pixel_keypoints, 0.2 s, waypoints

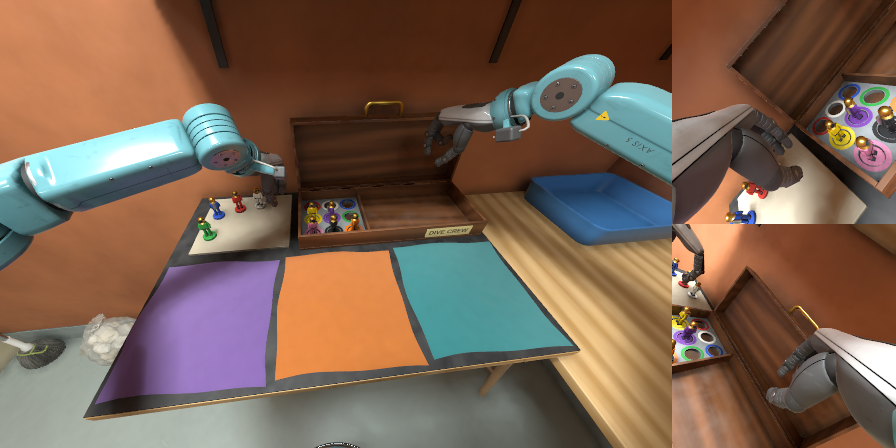R 218 -154 499, -16 53 83, -52 -76 38, 11, tips 15 28 124, 16 65 125, 7 44 74. L -140 -68 532, 1 66 75, -13 74 -66, 28, tips 15 -25 124, 22 -68 125, 4 -69 125. Base. Head -3 43. Camera 426, 0 -73 -68

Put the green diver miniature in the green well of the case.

R631316497602403496591387501t500500500i500500500m500500499 L391390484405472481414448491t500500500i500500500m499500500 B500500500 E500499
